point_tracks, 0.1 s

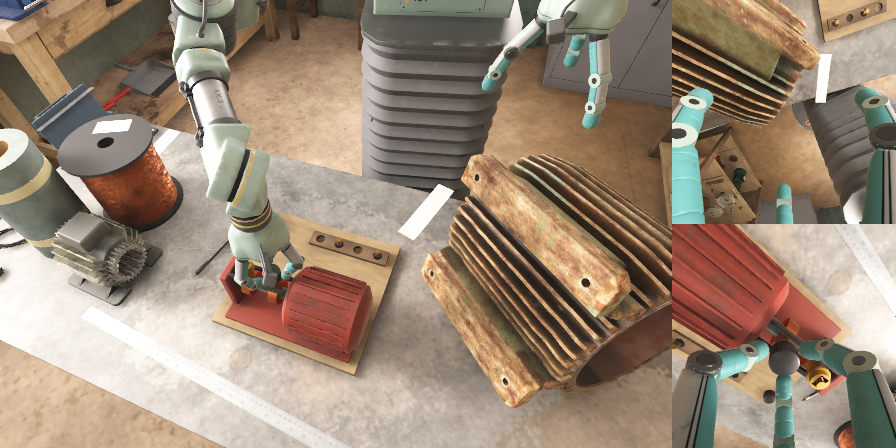R -114 82 709, 5 61 79, -98 -13 17, 36, tips 0 -26 146, 23 13 146, -23 13 146. L 303 -197 575, 5 61 79, -99 -10 14, 142, tips 0 82 147, 71 -41 147, -71 -41 147. Camera 768, -5 -61 -79
0: (255.7, 228.5, 0.615)
1: (285.4, 272.1, 0.705)
2: (254.8, 267.3, 0.714)
3: (0.000, -0.026, 0.146)
4: (0.023, 0.013, 0.146)
5: (-0.023, 0.013, 0.146)
10: (586.0, -5.6, 0.480)
11: (489.5, 81.0, 0.586)
12: (610.8, 86.7, 0.563)
13: (0.000, 0.082, 0.147)
14: (0.071, -0.041, 0.147)
15: (-0.071, -0.041, 0.147)

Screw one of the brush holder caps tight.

0: (255.9, 230.1, 0.617)
1: (284.0, 268.8, 0.713)
2: (256.2, 272.8, 0.711)
3: (0.000, -0.022, 0.147)
4: (0.019, 0.011, 0.147)
5: (-0.019, 0.011, 0.147)
10: (585.8, -5.5, 0.480)
11: (489.4, 81.1, 0.586)
12: (610.8, 86.7, 0.563)
